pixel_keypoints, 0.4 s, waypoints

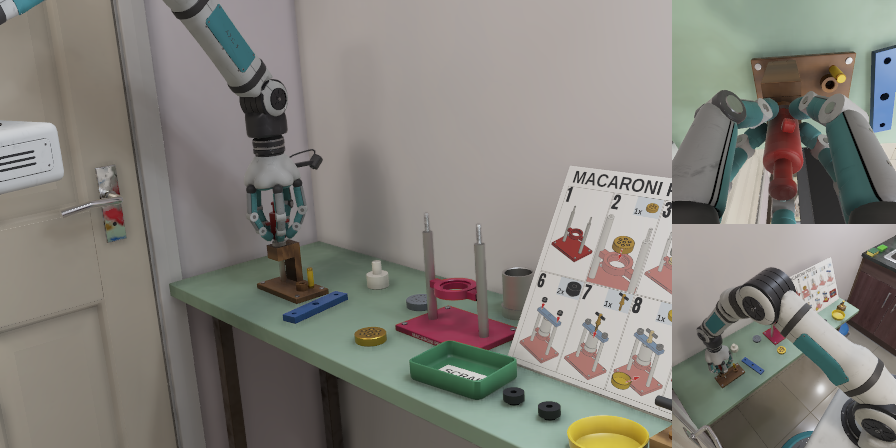R -110 13 1686, 9 96 25, -36 27 -89, 24, tips 0 -22 147, 20 -6 148, 11 16 148, -12 15 147, -20 -7 148. Camera 542, -9 -96 -25

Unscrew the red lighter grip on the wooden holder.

R435417501439506496443511505t500515493i480506490m490484489r510488490l517507490
